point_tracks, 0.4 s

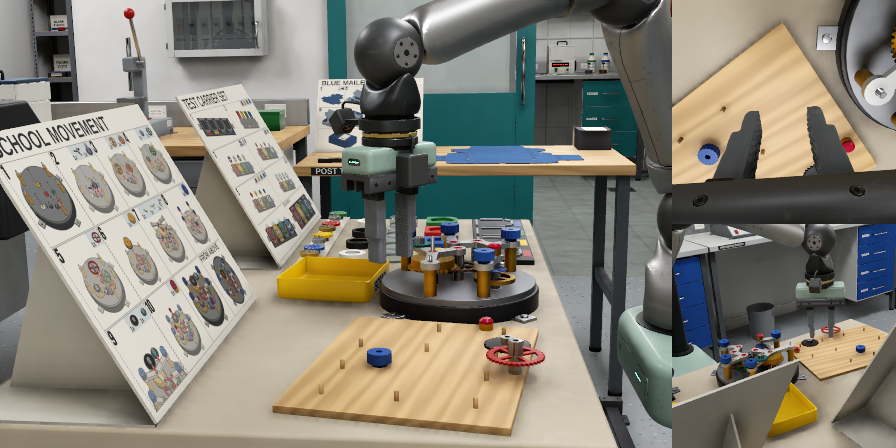R 64 29 1066, 2 98 19, 74 -14 66, 34. Base. Camera 337, -2 -98 -19
0: (388.8, 144.5, 1.044)
1: (373.4, 252.0, 1.048)
2: (406.0, 244.5, 1.084)
base: (0.000, 0.000, 0.000)

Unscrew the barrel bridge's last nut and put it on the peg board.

0: (397.8, 124.4, 1.135)
1: (377.4, 221.2, 1.154)
2: (419.6, 219.0, 1.163)
